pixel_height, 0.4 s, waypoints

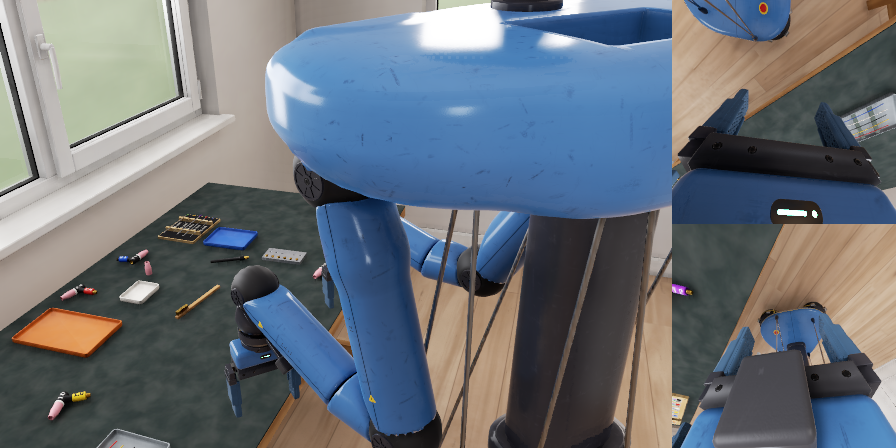R 11 766 1197, 0 100 0, 91 0 41, 94. L -143 747 843, 0 100 0, -91 0 -41, 94. Base. Camera 897, -1 44 90, 100 3 0

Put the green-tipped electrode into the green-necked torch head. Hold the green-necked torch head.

R346289139505496503500
